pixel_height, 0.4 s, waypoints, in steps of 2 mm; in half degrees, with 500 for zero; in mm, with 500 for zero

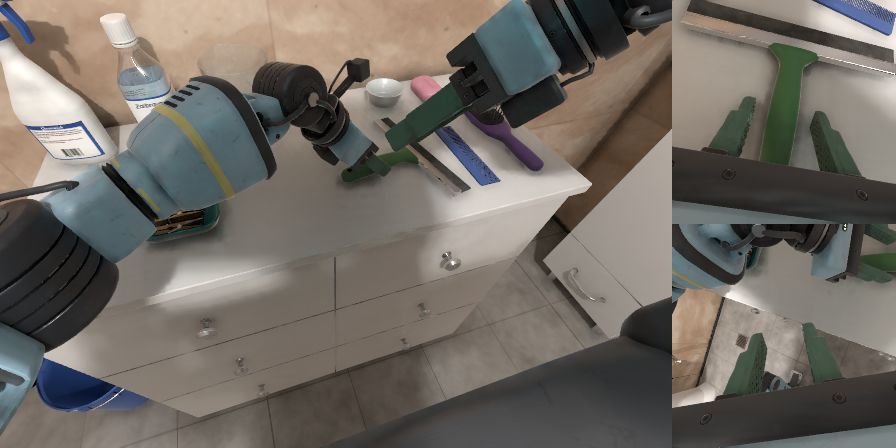R 74 178 258, -62 77 18, 61 31 73, 36. L 65 351 430, 58 74 33, 48 0 -87, 55. Camera 1232, 0 78 63, 100 0 0

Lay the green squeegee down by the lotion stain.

R411131527 L365135466500500500529
